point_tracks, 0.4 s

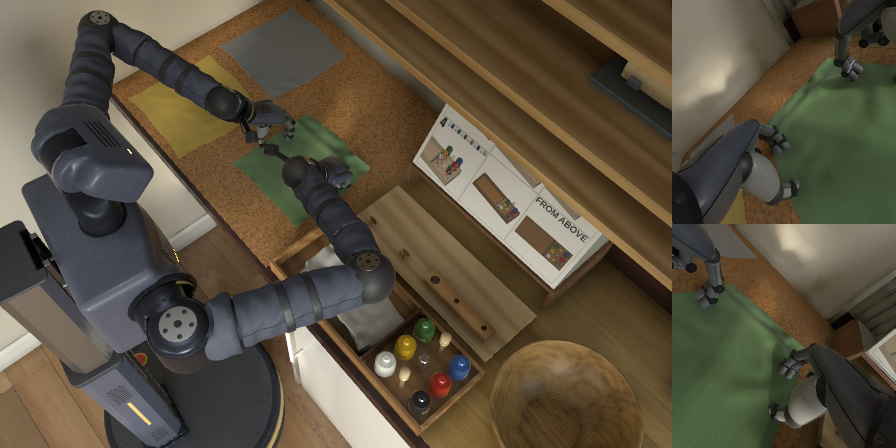R -18 -87 1572, 1 49 87, 64 -67 37, 44, tips 15 17 125, 24 76 125, 6 77 126, -10 40 66, -21 39 60. L -150 -210 1644, 2 49 87, -86 45 -23, 43, tips 15 -18 124, 24 -76 125, 6 -76 126, -10 -40 66, -21 -39 60. Base. Camera 1332, 0 -50 -87
0: (326.4, 157.4, 1.468)
1: (318.7, 195.4, 1.560)
2: (336.0, 178.0, 1.584)
3: (0.015, 0.017, 0.125)
4: (0.024, 0.076, 0.125)
5: (0.006, 0.077, 0.126)
6: (-0.010, 0.040, 0.066)
7: (-0.021, 0.039, 0.060)
10: (269.6, 108.2, 1.539)
11: (263.5, 144.4, 1.636)
12: (285.9, 133.7, 1.651)
13: (0.015, -0.018, 0.124)
14: (0.024, -0.076, 0.125)
15: (0.006, -0.076, 0.126)
16: (-0.010, -0.040, 0.066)
17: (-0.021, -0.039, 0.060)
base: (0.000, 0.000, 0.000)

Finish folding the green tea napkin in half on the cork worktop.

0: (326.7, 157.7, 1.470)
1: (323.4, 191.2, 1.568)
2: (332.1, 182.4, 1.580)
3: (0.017, 0.041, 0.120)
4: (0.023, 0.064, 0.124)
5: (0.006, 0.064, 0.122)
6: (-0.010, 0.040, 0.063)
7: (-0.021, 0.039, 0.057)
10: (269.5, 108.7, 1.542)
11: (269.6, 142.1, 1.643)
12: (280.4, 136.9, 1.650)
13: (0.017, -0.041, 0.119)
14: (0.023, -0.063, 0.123)
15: (0.006, -0.063, 0.122)
16: (-0.010, -0.040, 0.063)
17: (-0.020, -0.039, 0.056)
